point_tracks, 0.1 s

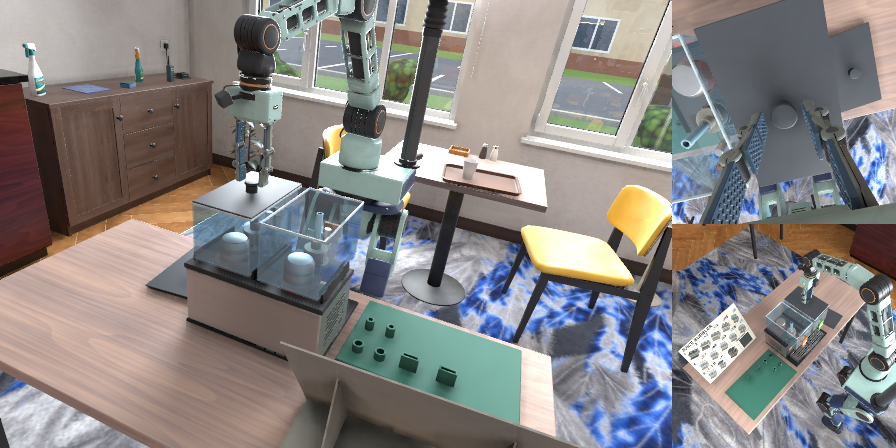R -183 -110 954, -12 89 44, -92 -26 29, 44. Base. Camera 691, 11 -89 -44
0: (253.3, 117.6, 0.901)
1: (264.1, 175.9, 0.944)
2: (238.6, 169.1, 0.963)
base: (0.000, 0.000, 0.000)

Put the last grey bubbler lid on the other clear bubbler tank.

0: (250.8, 99.8, 0.890)
1: (261.9, 159.6, 0.933)
2: (236.2, 153.1, 0.951)
